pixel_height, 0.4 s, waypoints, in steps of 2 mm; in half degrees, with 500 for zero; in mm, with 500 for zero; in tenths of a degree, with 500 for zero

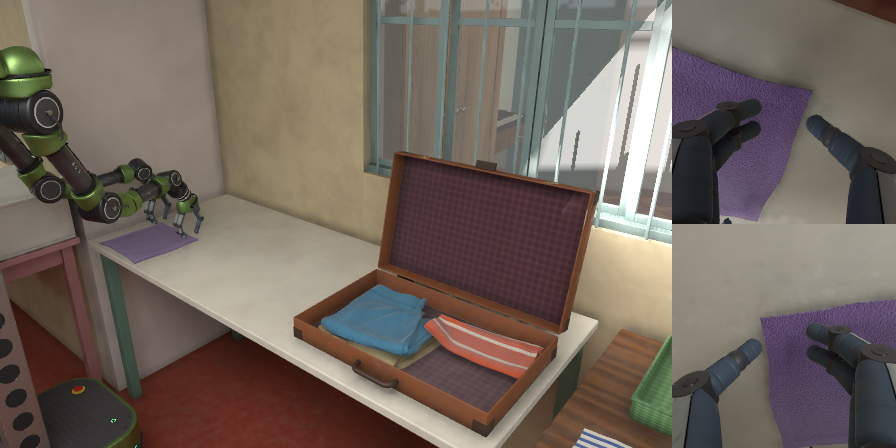R -593 880 2021, -3 100 -3, -68 -5 -74, 41, tips 0 -30 146, 12 29 147, -12 29 147. L -756 879 2172, -3 100 -4, 51 5 86, 42, tips 0 30 146, 12 -29 146, -12 -29 147. Base. Camera 1699, -1 39 92, 100 2 0

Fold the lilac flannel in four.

R189236400499500500501t500500500i500500500m500500500 L159221400499500501501t500500500i500500500m500500500 B500500500
